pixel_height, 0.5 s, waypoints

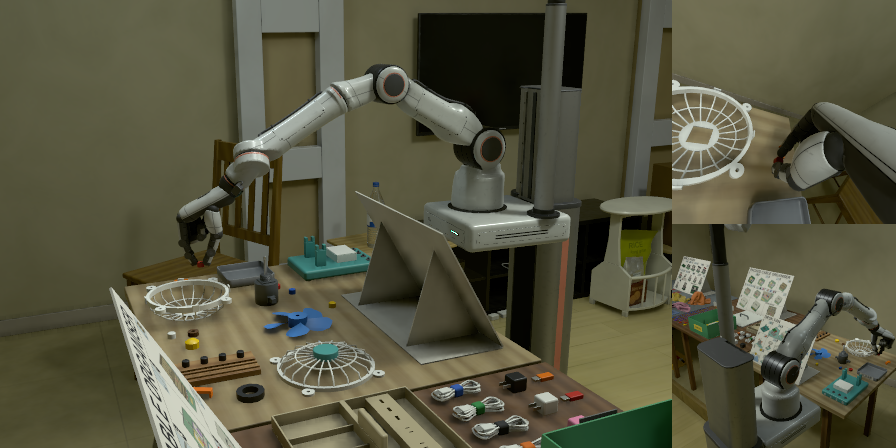R -358 548 1730, -3 100 -1, -100 -3 5, 3, tips 21 49 176, 23 81 178, 9 64 89, -15 60 80, -31 60 72. Base. Camera 631, 0 26 97, 100 1 0

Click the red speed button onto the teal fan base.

R255231140501554499497t501510497i501491497m500500500r500500500l501500500 B500500500
